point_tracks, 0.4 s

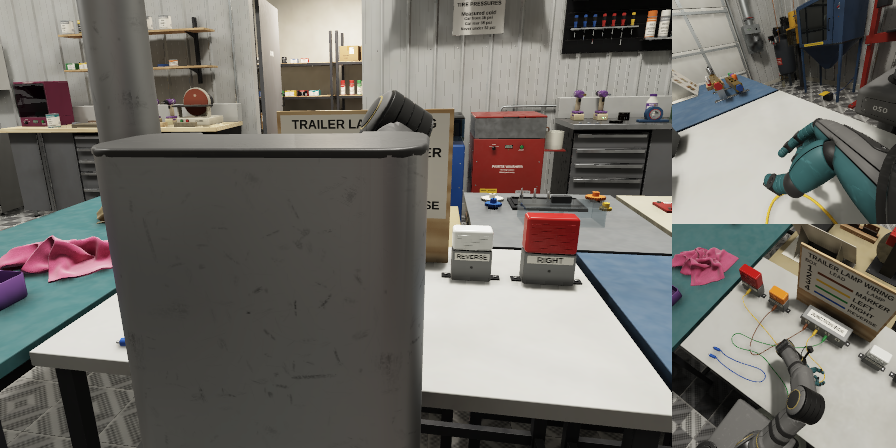R 129 107 962, 71 44 55, 42 37 -83, 16, tips 12 19 104, 13 59 105, 6 37 62. Base. Camera 463, -3 -96 -29
0: (359.0, 252.7, 0.895)
1: (395.2, 272.9, 0.977)
2: (405.0, 281.3, 0.947)
3: (0.012, 0.019, 0.104)
4: (0.013, 0.059, 0.105)
5: (0.006, 0.037, 0.062)
base: (0.000, 0.000, 0.000)

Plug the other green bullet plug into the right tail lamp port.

0: (323.3, 246.8, 0.897)
1: (368.4, 282.9, 0.941)
2: (366.9, 293.9, 0.909)
3: (0.013, 0.019, 0.104)
5: (0.005, 0.037, 0.062)
